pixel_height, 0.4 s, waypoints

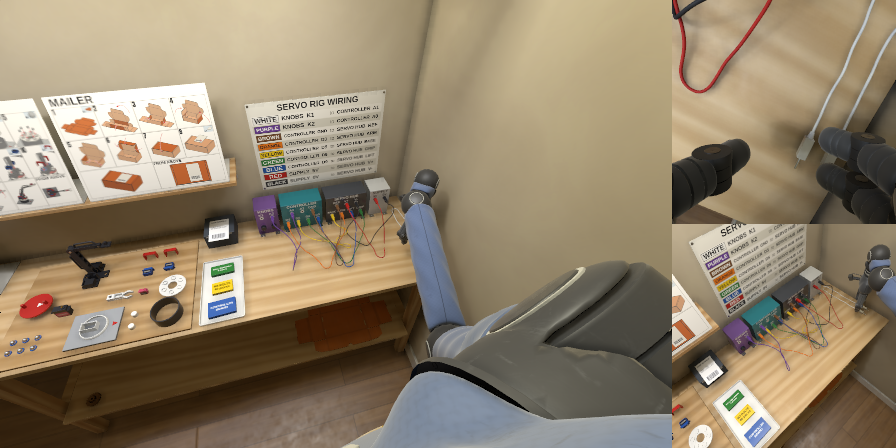R 290 850 781, 0 100 1, 80 0 60, 52, tips 0 -38 177, 15 36 178, -15 37 178. Base. Head -34 45. Camera 944, 0 71 70, 100 0 0

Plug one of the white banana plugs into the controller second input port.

R415241082499539500501t500500500i500500500m500500500 B500500500 E501500
